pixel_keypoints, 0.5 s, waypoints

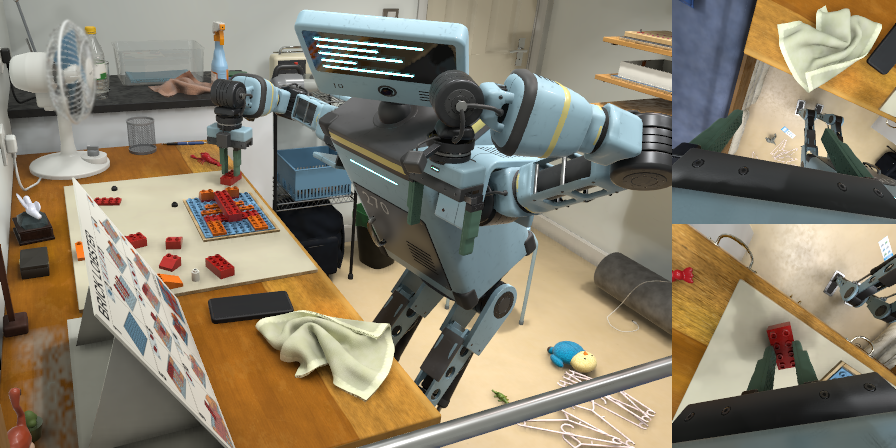R -283 -145 1704, -4 90 42, 94 17 -28, 25. L 160 11 983, -5 91 42, -55 -37 74, 110. Base. Camera 645, 5 -91 -42

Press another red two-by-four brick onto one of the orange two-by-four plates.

R393338446391406444398407451 L611400500 B500500500
